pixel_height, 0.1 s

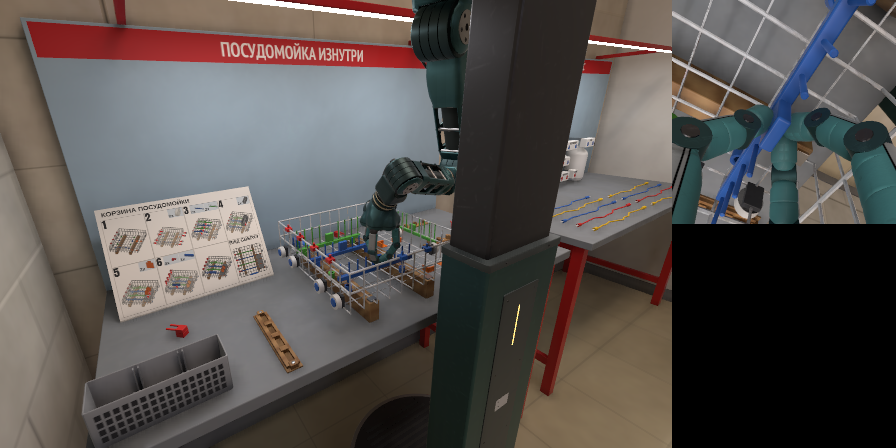R 98 378 764, -2 100 2, 52 3 -85, 5, tips 0 -17 153, 7 4 149, -7 4 149. Base. Camera 505, -1 34 94, 100 4 0

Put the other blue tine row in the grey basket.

R377259123501501500502t500524487i480489485m517489486 B500500500
